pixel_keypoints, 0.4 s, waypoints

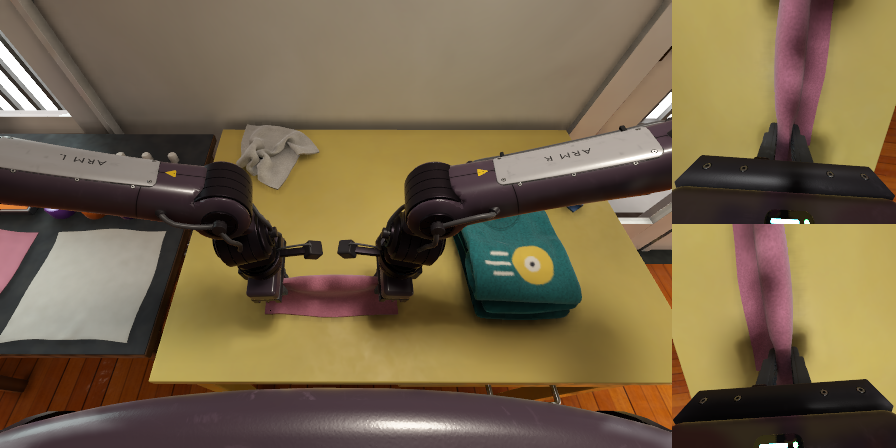R 87 117 631, -11 46 88, 0 -89 46, 17. L -106 118 629, 10 47 88, 0 88 -47, 17. Base. Head 0 56. Camera 1416, 0 -56 -83

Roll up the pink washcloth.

R560554498543597502542575497 L427554499445599502446575498 B500500500
